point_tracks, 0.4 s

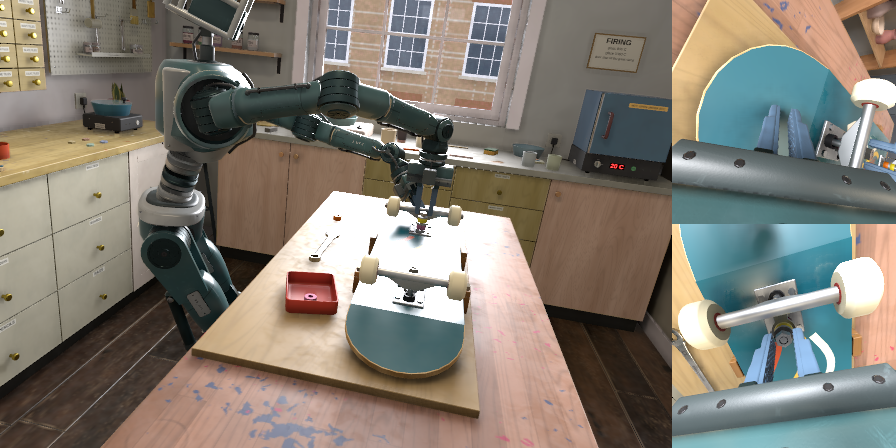R 227 -37 1295, -10 94 33, 97 17 -18, 23. L 252 -23 1445, 40 89 -23, 3 -26 -96, 12. Base. Camera 492, 10 -94 -32
0: (430.7, 163.2, 1.255)
1: (414.8, 207.4, 1.298)
2: (431.5, 210.1, 1.291)
10: (404.7, 178.8, 1.473)
11: (423.8, 213.4, 1.430)
12: (421.6, 216.4, 1.461)
base: (0.000, 0.000, 0.000)

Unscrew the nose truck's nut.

0: (430.8, 163.5, 1.256)
1: (419.2, 208.4, 1.297)
2: (427.0, 209.7, 1.293)
10: (404.6, 179.7, 1.474)
11: (423.7, 214.3, 1.431)
12: (421.4, 217.4, 1.462)
